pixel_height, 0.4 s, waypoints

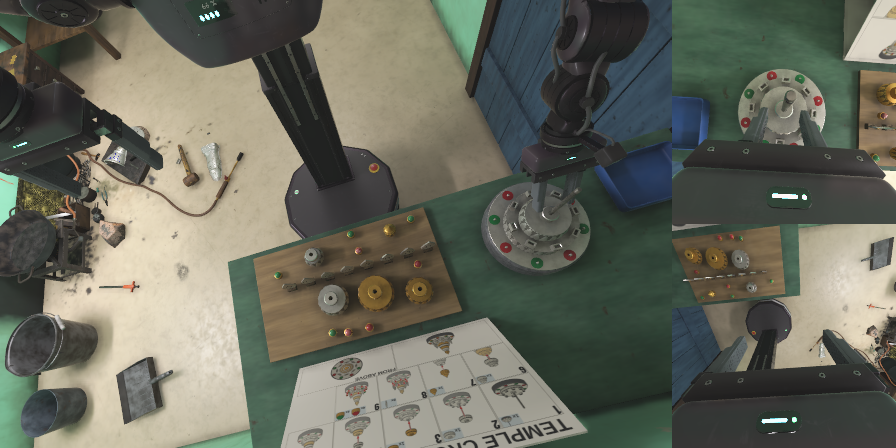R -357 322 197, 0 100 0, -97 0 -24, 110. L 287 636 236, 12 87 -48, -97 0 -23, 45. Base. Camera 778, -18 93 32, 98 19 0

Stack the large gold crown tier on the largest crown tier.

R110171456500500500500 L531190176 B500500500
